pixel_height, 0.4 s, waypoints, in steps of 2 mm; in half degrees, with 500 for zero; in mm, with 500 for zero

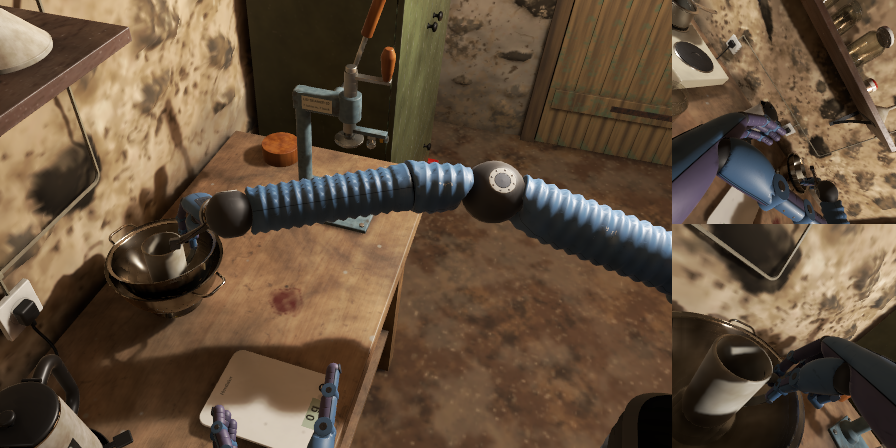R -299 847 869, -27 95 16, -47 -28 84, 3, tips 14 32 145, 24 49 143, 2 52 142, -9 35 58. L -61 581 345, -27 -7 96, 92 -33 23, 116, tips 15 27 139, 23 -111 142, 6 -111 142, -11 -112 137. Camera 1864, 0 68 74, 100 -1 0

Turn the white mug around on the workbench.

R189235514500500501497t507536493i493474485m502483490r500499500 L277395642t500500500
